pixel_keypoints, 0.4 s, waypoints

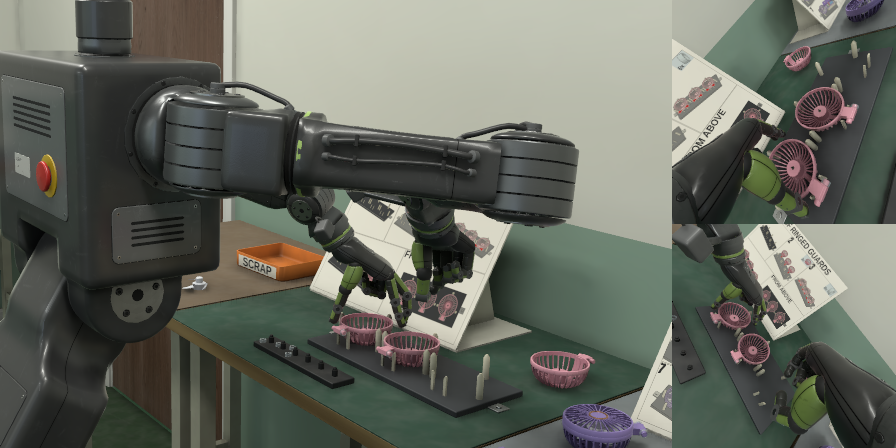R 137 110 1354, -2 98 22, 41 -19 89, 11, tips 17 29 107, 18 65 108, 6 43 74, -10 40 66, -21 39 59. L 56 157 1577, -4 98 22, -100 -3 -6, 96, tips 15 12 123, 23 -102 126, 6 -106 126, -10 -41 61, -21 -40 55. Base. Camera 555, 3 -97 -22

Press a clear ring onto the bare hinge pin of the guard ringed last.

R597491500t500500500i500500500m500500500r500500500l500500500 L537484492499588492568590492t500500500i500496499m500500500r500501505l500500504 B500500500
